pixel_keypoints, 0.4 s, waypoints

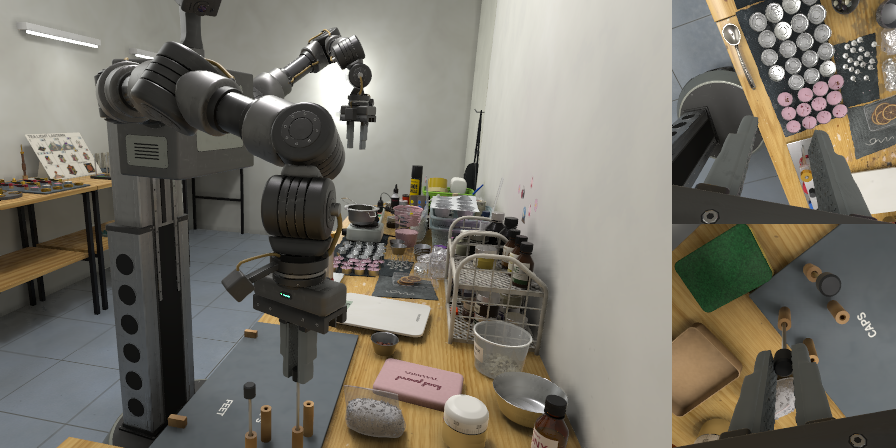R -48 183 566, -3 97 23, -82 -16 55, 14. L 64 -251 1422, -4 97 24, 74 19 -65, 40. Base. Camera 461, 4 -97 -24

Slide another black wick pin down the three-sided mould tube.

R467476539471612546459606532 L521323500 B500500500
